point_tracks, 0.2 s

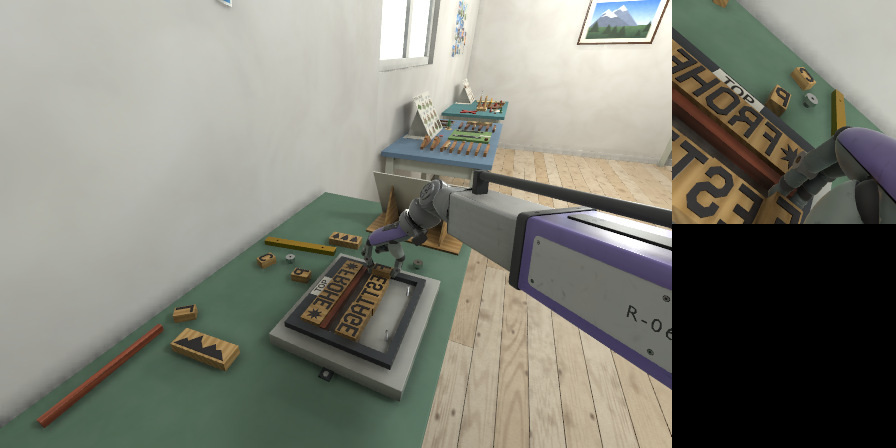R 111 110 779, 2 88 47, -89 -20 40, 40, tips 15 17 122, 24 72 123, 6 72 123, -8 29 64, -17 31 57. Base. Camera 536, -1 -88 -48
0: (382.7, 224.9, 0.722)
1: (391.8, 271.0, 0.767)
2: (368.6, 264.7, 0.791)
3: (0.015, 0.017, 0.122)
4: (0.024, 0.072, 0.123)
5: (0.006, 0.072, 0.123)
6: (-0.008, 0.029, 0.064)
7: (-0.017, 0.031, 0.057)
base: (0.000, 0.000, 0.000)

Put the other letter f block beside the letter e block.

0: (382.5, 225.9, 0.723)
1: (388.8, 270.8, 0.771)
2: (371.3, 266.2, 0.789)
3: (0.017, 0.036, 0.117)
4: (0.023, 0.061, 0.122)
5: (0.006, 0.062, 0.120)
6: (-0.008, 0.029, 0.063)
